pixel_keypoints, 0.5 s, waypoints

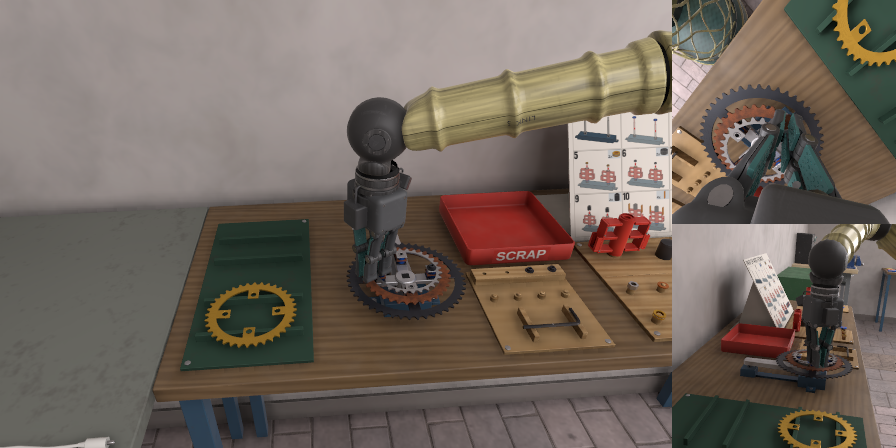R 61 67 750, 1 84 55, -56 -45 70, 8. Camera 558, -2 -84 -55

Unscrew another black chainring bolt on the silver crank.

R541467498544565504533558492
